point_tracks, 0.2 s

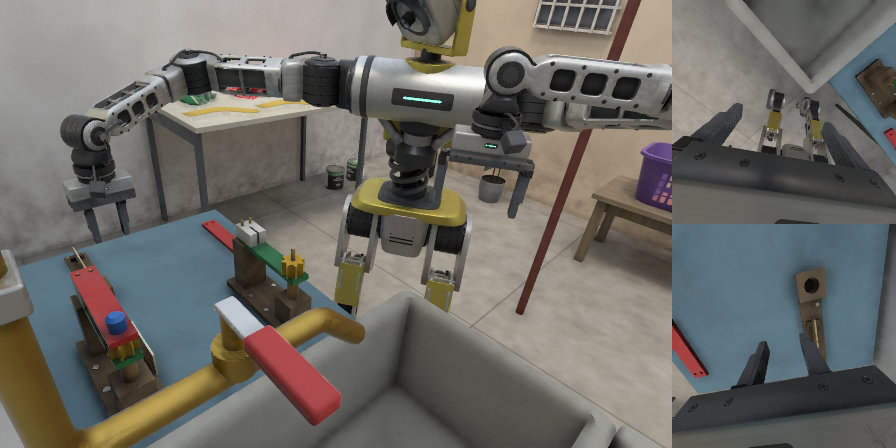R -463 17 838, -5 87 49, -74 30 -60, 43. L 229 -34 676, -6 87 49, -96 -18 20, 110. Base. Camera 568, 6 -87 -49
0: (96.6, 177.4, 0.779)
1: (126.4, 226.7, 0.857)
2: (93.5, 236.1, 0.819)
10: (491.3, 131.6, 0.616)
11: (433.7, 195.8, 0.689)
12: (514.5, 209.2, 0.663)
base: (0.000, 0.000, 0.000)

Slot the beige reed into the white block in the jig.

0: (75.1, 184.6, 0.794)
1: (105.8, 232.5, 0.872)
2: (72.5, 241.9, 0.834)
10: (491.3, 131.7, 0.616)
11: (433.7, 196.0, 0.689)
12: (514.6, 209.3, 0.663)
